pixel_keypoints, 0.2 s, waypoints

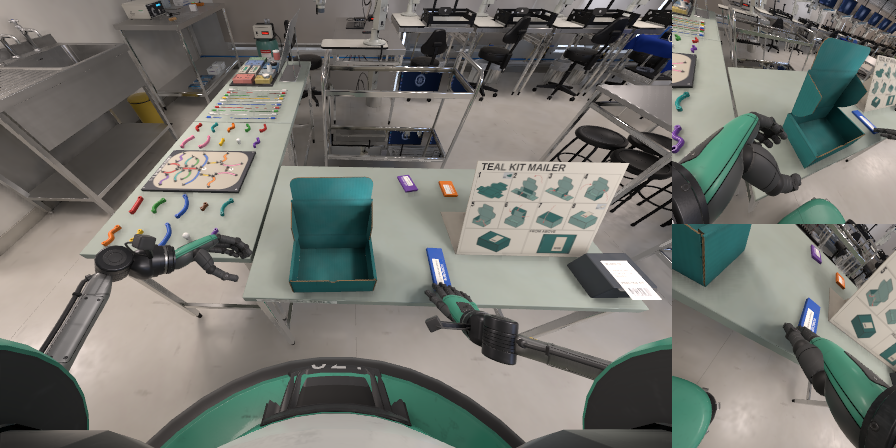R 283 264 602, -2 71 70, 16 -69 71, 30, tips 56 104 75, 27 143 97, 4 154 102, -18 145 98, -40 123 85. L -235 98 549, 74 54 39, -16 71 -68, 57, tips 15 -10 124, 20 -83 125, 4 -83 125, -12 -83 122, -28 -85 109. Base. Head 0 50. Camera 1428, 0 -63 -78

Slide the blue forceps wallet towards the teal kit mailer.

R624607478607653483604630475t501500499i500500500m500496505l500500500 L355520500397577505410541496t500500500i500500500r500500500l499501501 B500500500
